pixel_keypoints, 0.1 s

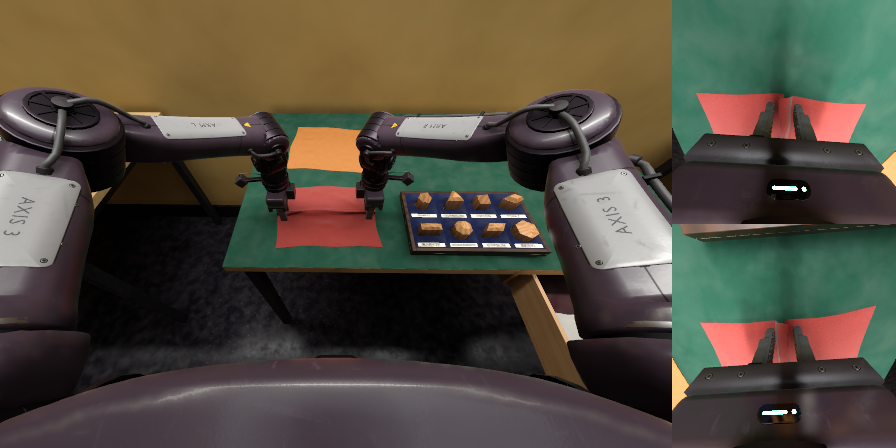R 101 -39 733, 0 57 82, 2 82 -57, 26. L -158 -35 730, -1 58 82, -2 -82 58, 27. Base. Head 0 54. Camera 1389, 0 -58 -82

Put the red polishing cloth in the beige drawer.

R536439502531473499532487506 L440441504449476499447490506 B500500500 E499500
